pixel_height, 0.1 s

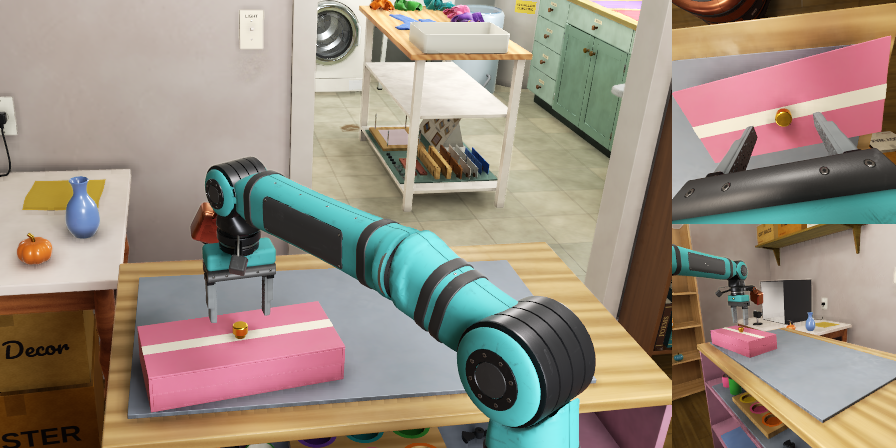R -129 724 1147, 0 100 0, -95 0 -32, 79. Base. Camera 852, 2 44 90, 100 -4 0

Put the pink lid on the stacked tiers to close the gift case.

R239276193500500500505 B500500500
